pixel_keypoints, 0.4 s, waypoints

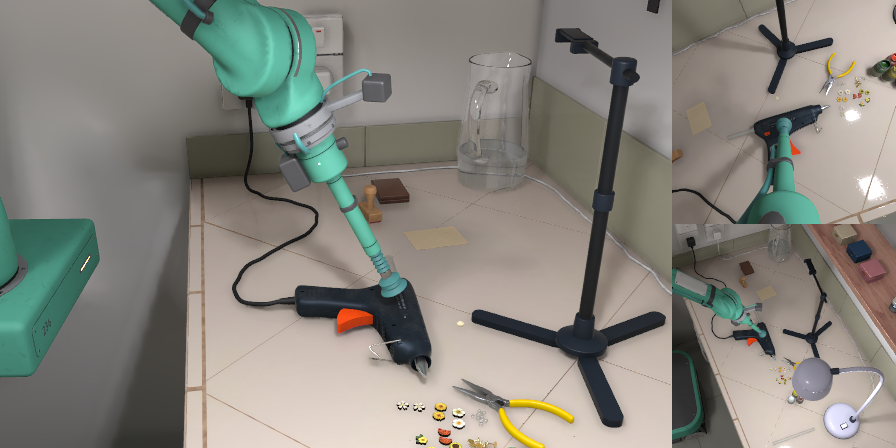R 67 74 869, 45 80 40, -6 47 -88, 40. Camera 498, -1 -90 -43

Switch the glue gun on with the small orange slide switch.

R510460556557559548560596549
